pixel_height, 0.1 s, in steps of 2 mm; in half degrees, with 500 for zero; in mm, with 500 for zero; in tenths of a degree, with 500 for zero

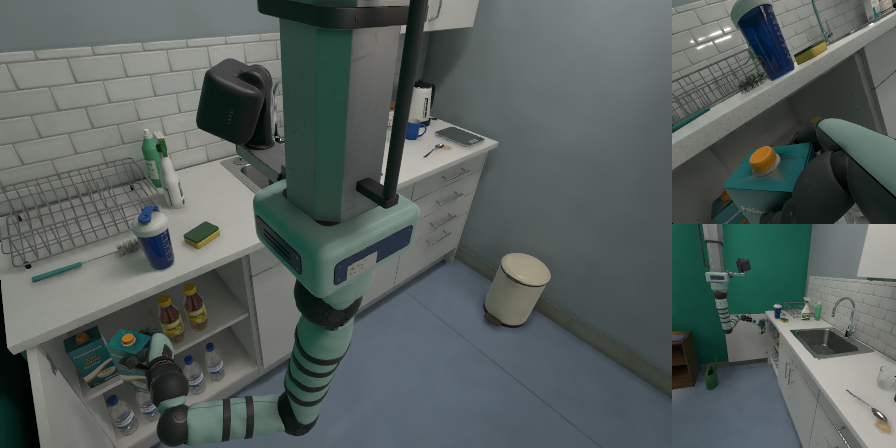R -491 836 555, -88 45 17, 18 -2 98, 53, tips 16 14 124, 24 82 125, 5 82 125, -14 81 122, -35 80 109. Base. Camera 1654, 3 59 81, 100 -5 0

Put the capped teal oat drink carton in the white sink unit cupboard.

R132348410500500500485t504525495i501486499m500495499r499497500l492496500 B500500500
